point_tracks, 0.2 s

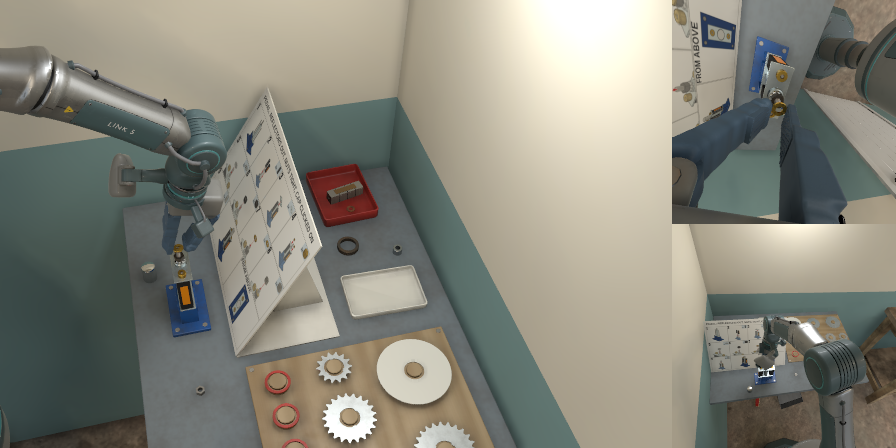R -280 33 1275, -30 61 73, -92 0 -39, 17. Base. Camera 1145, 4 -68 -73
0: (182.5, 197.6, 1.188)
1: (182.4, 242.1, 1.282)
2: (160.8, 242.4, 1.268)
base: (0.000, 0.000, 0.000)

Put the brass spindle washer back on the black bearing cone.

0: (182.4, 199.3, 1.189)
1: (181.5, 243.4, 1.283)
2: (161.5, 243.7, 1.270)
